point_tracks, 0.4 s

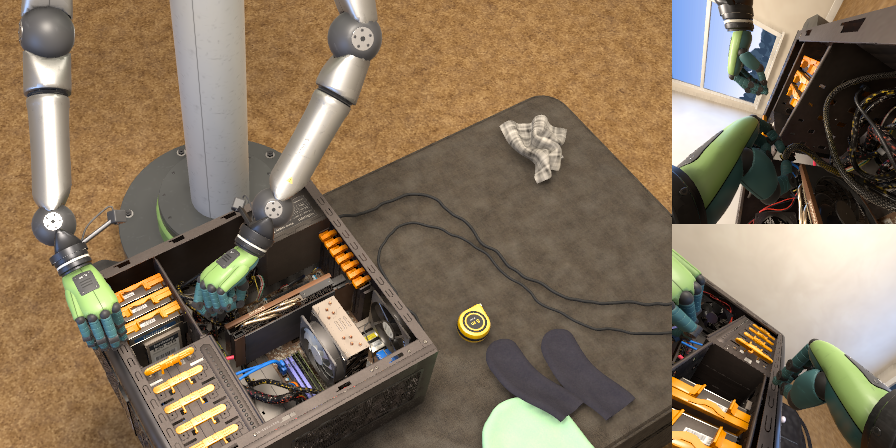R -374 195 1711, 20 82 53, 49 39 -78, 0, tips 11 46 120, 23 46 124, 4 54 126, -13 51 122, -27 53 110. L -208 167 1799, 0 91 41, 85 -22 48, 6, tips 18 -31 107, 18 -60 109, 6 -45 63, -10 -43 56, -22 -42 50. Camera 2211, 5 -57 -82
0: (94.6, 281.3, 1.646)
1: (115.9, 333.5, 1.718)
2: (119.6, 339.1, 1.703)
3: (0.011, 0.046, 0.120)
4: (0.023, 0.046, 0.124)
5: (0.004, 0.054, 0.126)
6: (-0.013, 0.051, 0.122)
7: (-0.027, 0.053, 0.110)
10: (216.8, 255.5, 1.750)
11: (226.6, 313.1, 1.806)
12: (213.7, 316.9, 1.793)
13: (0.018, -0.031, 0.107)
14: (0.018, -0.060, 0.109)
15: (0.006, -0.045, 0.063)
16: (-0.010, -0.043, 0.056)
17: (-0.022, -0.042, 0.050)

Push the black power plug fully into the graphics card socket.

0: (94.6, 281.2, 1.646)
1: (116.0, 333.5, 1.718)
2: (119.7, 339.0, 1.703)
3: (0.011, 0.045, 0.120)
4: (0.023, 0.049, 0.125)
5: (0.004, 0.051, 0.125)
7: (-0.027, 0.053, 0.109)
10: (212.5, 261.1, 1.742)
11: (230.5, 314.8, 1.804)
12: (220.8, 319.2, 1.796)
13: (0.020, -0.050, 0.096)
14: (0.022, -0.042, 0.097)
16: (-0.010, -0.044, 0.055)
17: (-0.021, -0.042, 0.051)
